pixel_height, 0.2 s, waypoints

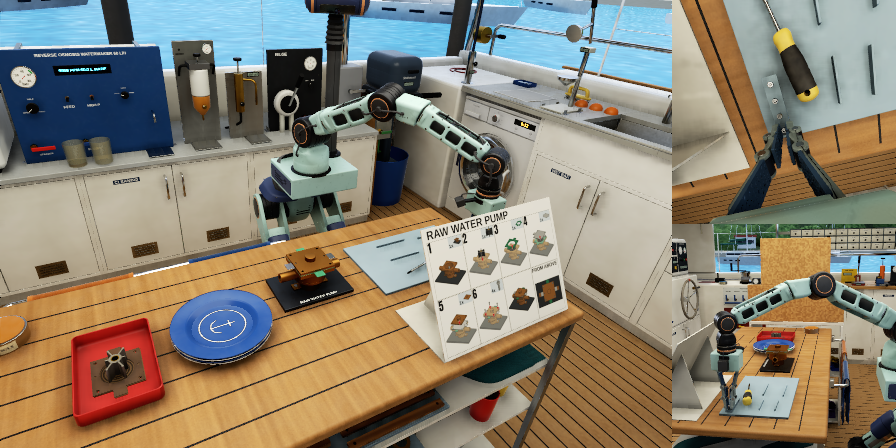R 452 702 1099, 0 100 0, -47 1 88, 8. Base. Camera 745, 2 50 87, 100 -5 0

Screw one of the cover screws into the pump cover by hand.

R474244055500500500492 B500500500
